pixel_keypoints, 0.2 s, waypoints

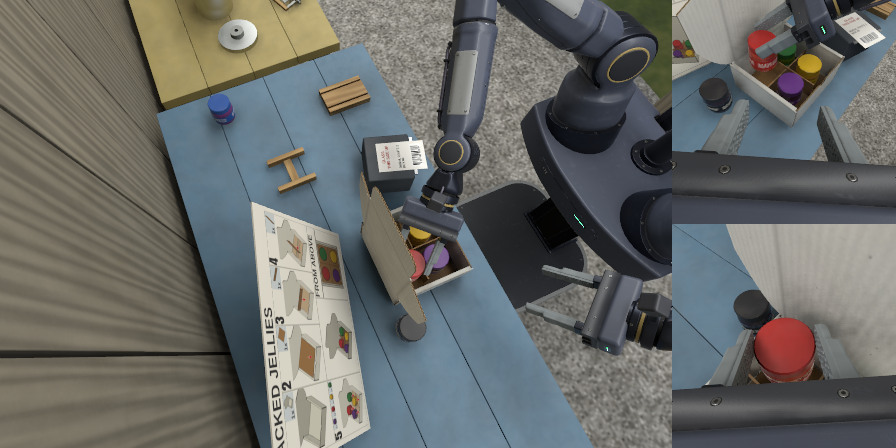R 151 76 738, -30 91 30, -93 -35 13, 55. L 345 111 624, -69 -22 69, 52 -81 27, 63. Base. Camera 861, -1 -33 -94

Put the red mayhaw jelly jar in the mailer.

R592483550586570549556554547 L792639500 B500500500
